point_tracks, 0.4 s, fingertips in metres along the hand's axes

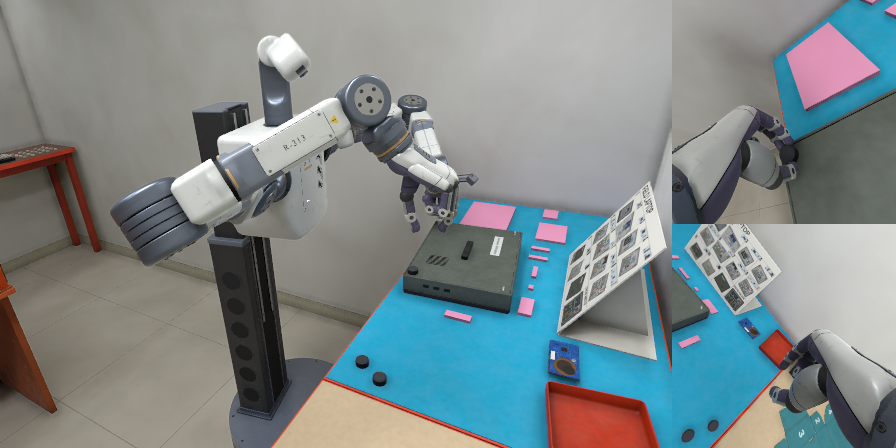R 151 0 688, 5 91 41, 99 1 -14, 15, tips 15 25 125, 15 68 125, 6 43 74, -10 41 66, -22 39 60. L 332 -14 1346, 5 91 42, -33 41 -85, 23, tips 15 -26 124, 24 -64 126, 7 -64 126, -10 -40 66, -21 -39 59. Base. Camera 628, -5 -91 -41
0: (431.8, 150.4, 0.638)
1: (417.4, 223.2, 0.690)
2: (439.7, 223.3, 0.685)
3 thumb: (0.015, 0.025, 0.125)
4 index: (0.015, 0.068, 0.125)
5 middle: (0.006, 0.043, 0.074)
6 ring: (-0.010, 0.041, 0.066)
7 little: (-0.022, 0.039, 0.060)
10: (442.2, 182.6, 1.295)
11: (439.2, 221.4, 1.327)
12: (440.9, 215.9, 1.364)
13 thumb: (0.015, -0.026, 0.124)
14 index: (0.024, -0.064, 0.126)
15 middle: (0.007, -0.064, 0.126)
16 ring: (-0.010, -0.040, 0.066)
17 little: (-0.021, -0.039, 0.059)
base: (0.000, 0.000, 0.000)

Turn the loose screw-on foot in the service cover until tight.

0: (431.7, 150.2, 0.639)
1: (417.4, 223.0, 0.690)
2: (439.7, 223.2, 0.686)
3 thumb: (0.015, 0.026, 0.125)
5 middle: (0.006, 0.043, 0.075)
7 little: (-0.021, 0.039, 0.060)
10: (442.4, 182.9, 1.296)
11: (437.5, 220.1, 1.339)
12: (442.8, 217.9, 1.352)
13 thumb: (0.016, -0.047, 0.119)
14 index: (0.023, -0.056, 0.123)
15 middle: (0.005, -0.056, 0.123)
16 ring: (-0.010, -0.040, 0.063)
17 little: (-0.020, -0.039, 0.056)
